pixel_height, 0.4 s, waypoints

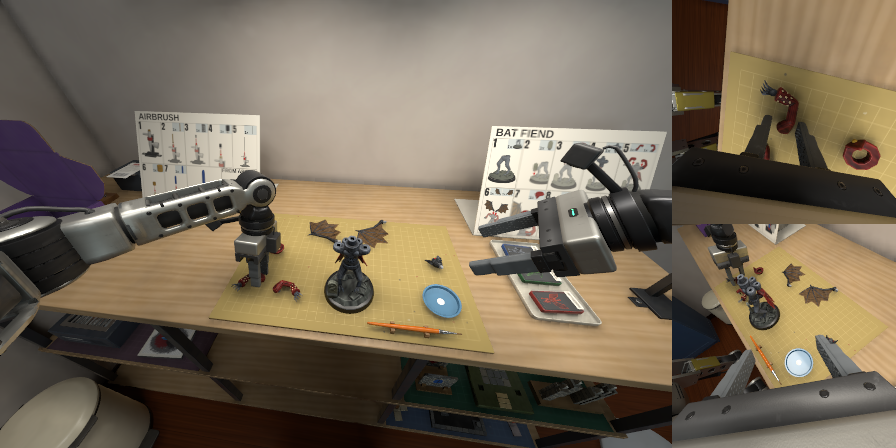R 233 254 244, -59 71 39, 55 0 84, 85. L -177 426 321, -11 96 -25, 10 26 96, 34. Base. Head 0 40. Camera 452, 0 64 76, 100 0 0

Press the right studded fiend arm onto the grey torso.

L258272033500500500466 B500500500
